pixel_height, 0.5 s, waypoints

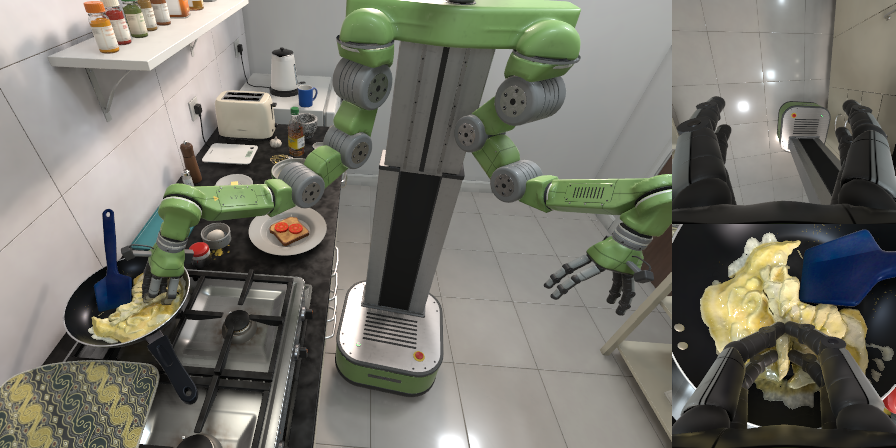R -407 684 538, -40 89 -22, -48 0 88, 0, tips 18 -5 148, 18 7 149, -18 12 146, -18 -14 147. L 570 629 509, -20 97 -15, -98 -18 13, 126, tips 18 74 147, 18 -74 147, -18 -74 147, -18 74 147. Base. Camera 848, 2 65 76, 100 -2 0

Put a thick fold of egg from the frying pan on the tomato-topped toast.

R122244332476497519500t500514492i500479488m500480492r500520492 L584295220500500500500 B500500500
